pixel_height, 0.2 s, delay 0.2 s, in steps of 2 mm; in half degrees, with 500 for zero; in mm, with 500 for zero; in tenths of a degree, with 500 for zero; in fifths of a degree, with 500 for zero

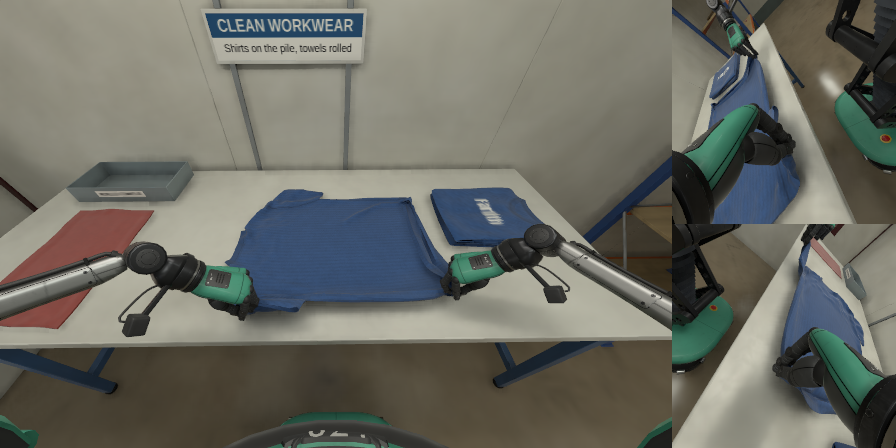R 299 542 296, 1 100 1, -100 1 9, 0, tips 14 44 125, 23 45 124, 6 55 126, -10 43 56, -22 42 51. L -203 503 229, 0 100 1, -100 0 -9, 0, tips 15 -42 125, 23 -45 124, 7 -50 126, -10 -43 56, -22 -41 51. Base. Head 0 43. Camera 1408, 0 71 71, 100 0 0

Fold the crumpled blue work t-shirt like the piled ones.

R455288437500501500500t508542472i493483490m498476485r500500500l500500500 L243293463500496500500t506457472i492518490m496524485r500500500l500500500 B500500500 E499500
